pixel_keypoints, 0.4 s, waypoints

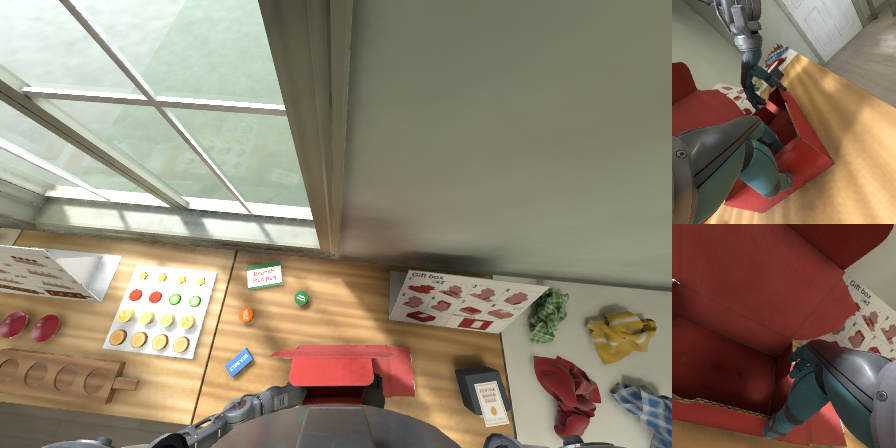R 96 552 738, -1 33 94, 24 -92 32, 85, tips 14 4 127, 20 116 119, 4 93 126, -12 96 121. L -133 545 764, 10 16 98, -99 10 9, 2, tips 13 -35 123, 20 -59 123, 7 -45 57, -10 -43 56. Base. Head 0 69. Camera 962, 0 -36 -93

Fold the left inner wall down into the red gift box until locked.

R535760528528755530530732508t502535494i501448504m500483498r500490500 L447771496455737497465736495t501502500i499499500m500501503r500501501 B500500500 E500500
